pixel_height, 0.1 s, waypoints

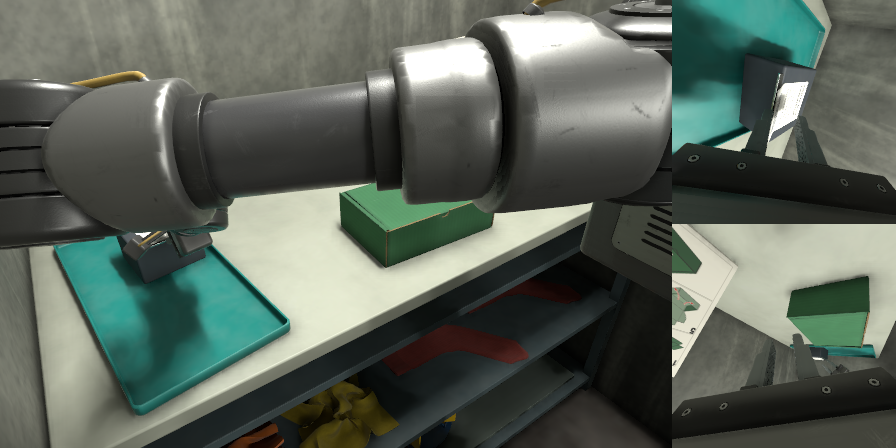R 339 344 920, -74 66 12, 15 34 -93, 24. L -301 418 664, -53 57 63, -37 -82 44, 30. Base. Camera 523, -2 54 84, 100 4 0

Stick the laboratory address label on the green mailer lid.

R509117178500500501500 L166223111499500500500 B500500500
